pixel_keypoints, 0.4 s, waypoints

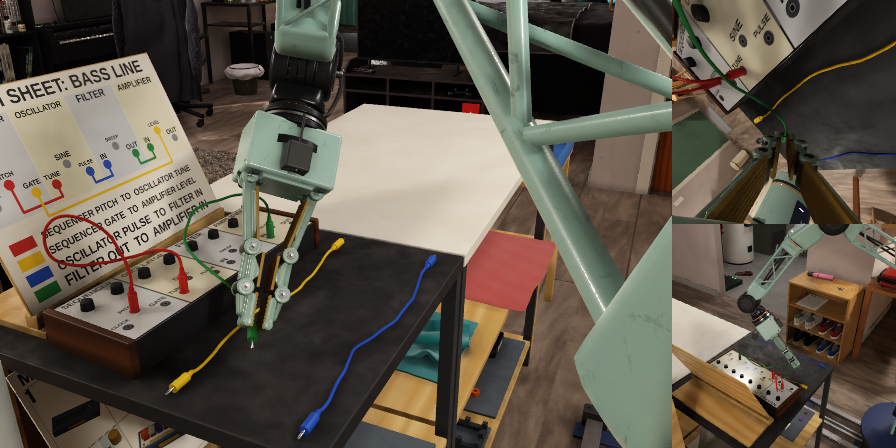R -96 106 801, -16 95 -28, 91 25 32, 10. Camera 1298, -2 -92 -40

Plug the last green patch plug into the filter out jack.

R471454516421572548434582548
